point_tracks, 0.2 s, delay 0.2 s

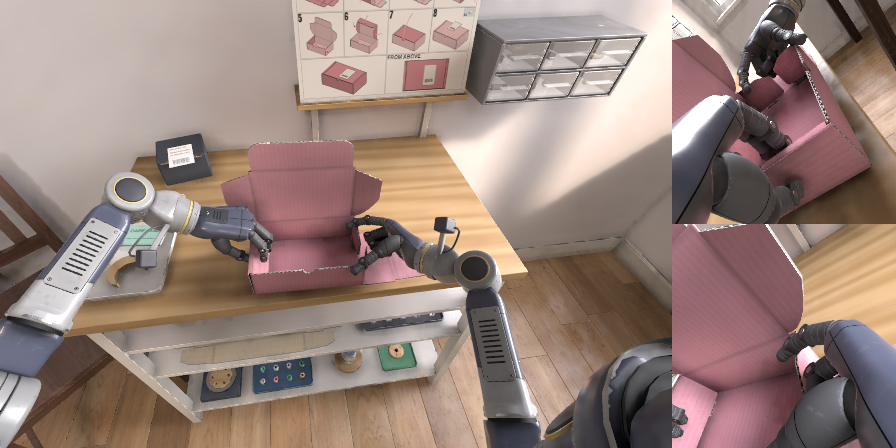R 35 40 657, -95 21 22, 2 -67 74, 78, tips 20 -27 116, 26 92 125, 5 40 64, -10 38 58, -22 37 54. L -160 63 643, 27 60 75, -95 29 11, 13, tips 15 -34 123, 23 -62 126, 6 -62 125, -11 -43 57, -22 -42 51. Base. Head -14 46. Camera 1335, 0 -70 -72
0: (412.2, 230.9, 0.631)
1: (352.7, 261.3, 0.620)
2: (351.9, 226.4, 0.693)
3: (0.020, -0.027, 0.116)
4: (0.026, 0.092, 0.125)
5: (0.005, 0.040, 0.064)
6: (-0.010, 0.038, 0.058)
7: (-0.022, 0.037, 0.054)
10: (221.3, 217.9, 0.553)
11: (246.3, 257.4, 0.645)
12: (261.5, 252.8, 0.642)
13: (0.015, -0.034, 0.123)
14: (0.023, -0.062, 0.126)
15: (0.006, -0.062, 0.125)
16: (-0.011, -0.043, 0.057)
17: (-0.022, -0.042, 0.051)
base: (0.000, 0.000, 0.000)
head: (-0.244, 0.803)

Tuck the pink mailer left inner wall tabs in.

0: (409.6, 234.3, 0.639)
1: (351.0, 261.8, 0.635)
2: (350.4, 232.2, 0.696)
3: (0.004, -0.020, 0.118)
4: (0.022, 0.091, 0.125)
5: (0.005, 0.040, 0.063)
10: (217.7, 219.3, 0.556)
11: (249.8, 256.7, 0.647)
12: (258.8, 253.4, 0.643)
13: (0.020, -0.063, 0.110)
14: (0.021, -0.046, 0.119)
15: (0.005, -0.049, 0.119)
